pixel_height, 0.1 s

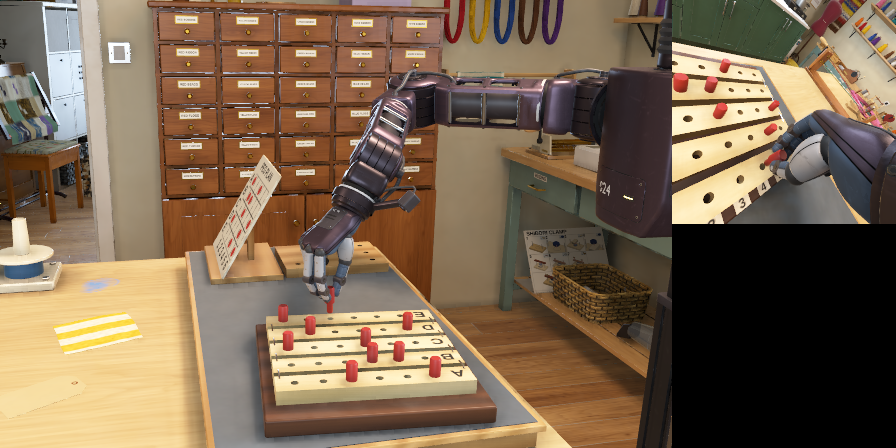R -3 361 945, 0 100 0, -76 0 -65, 6, tips 13 29 104, 20 49 105, 6 47 105, -8 36 47, -18 35 43. Base. Camera 480, 0 27 96, 100 -2 0

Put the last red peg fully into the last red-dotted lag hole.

R329292116500500500494t500507498i499496499m500496498r500500500l500500500 B500500500
